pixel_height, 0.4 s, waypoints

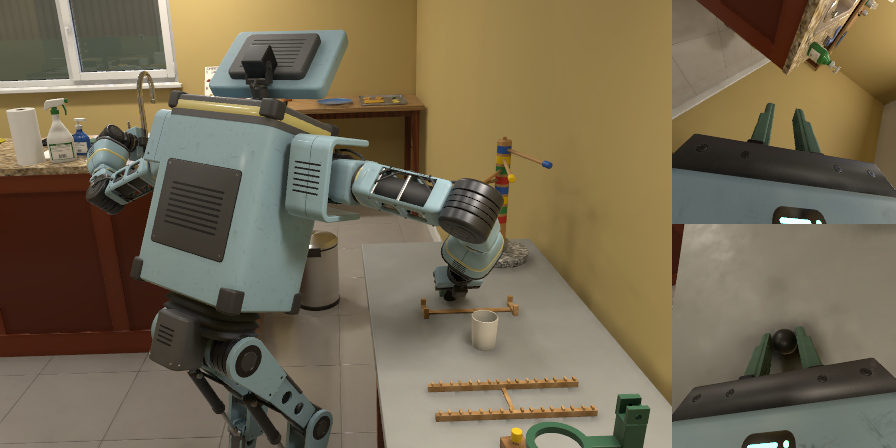R 275 711 1400, -5 73 68, 100 1 6, 33. L -658 467 2116, 52 38 77, -11 -86 50, 27. Base. Camera 732, -1 34 94, 100 3 0

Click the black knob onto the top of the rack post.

R450287032500500500468 L158149265 B500500500
